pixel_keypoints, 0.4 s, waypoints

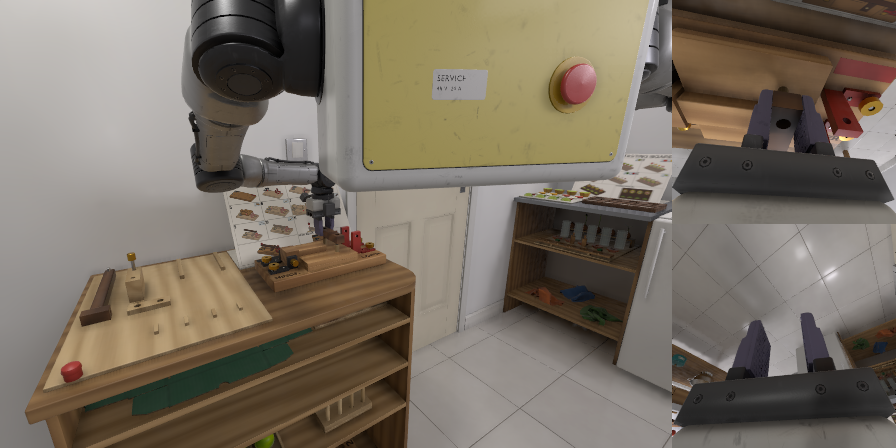R 450 -137 817, 2 96 26, -10 -26 96, 35. L -37 20 953, 2 97 26, 87 -14 47, 25. Base. Camera 367, -2 -97 -26

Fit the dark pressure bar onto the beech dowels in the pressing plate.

R670354500 L487460504490514498485516511 B500500500
